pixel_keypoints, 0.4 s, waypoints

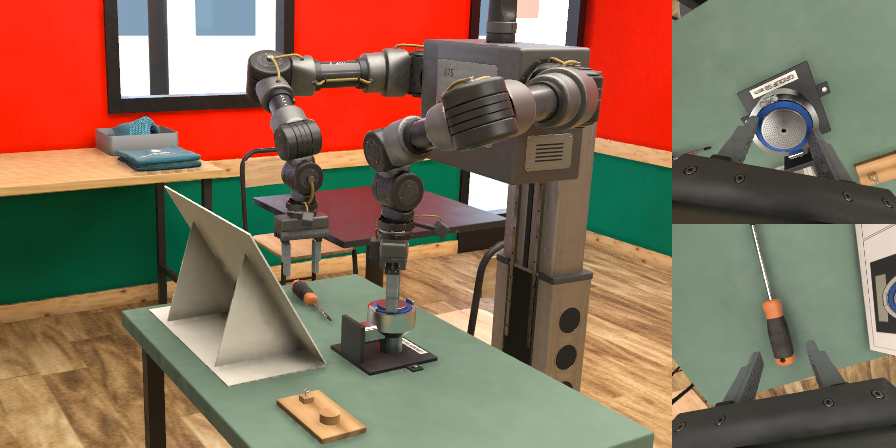R -77 98 1911, -2 97 25, -92 8 -39, 56. L 105 138 1609, -2 97 25, -13 25 -96, 65. Base. Camera 642, 2 -97 -25

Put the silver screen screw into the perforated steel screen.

R465486500 L555497490 B500500500
